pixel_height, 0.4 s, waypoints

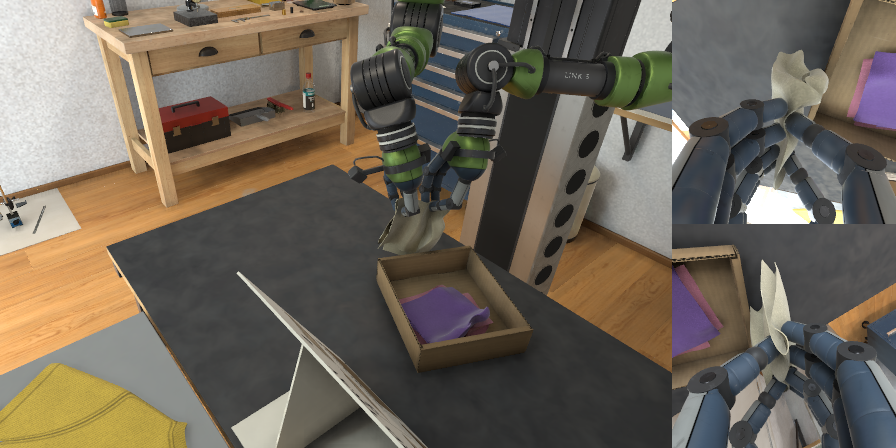R 126 460 711, 16 92 35, -29 -30 91, 0, tips 0 -9 146, 12 6 147, -12 7 149. L 180 461 729, -33 92 20, 28 29 -91, 0, tips 0 10 144, 12 -6 146, -12 -4 146. Base. Camera 617, 1 58 82, 100 -1 0

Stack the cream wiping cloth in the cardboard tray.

R424272088494499498501t500523488i500483492m500480490 L454267086494499499500t500481491i500514493m500516492 B500500500
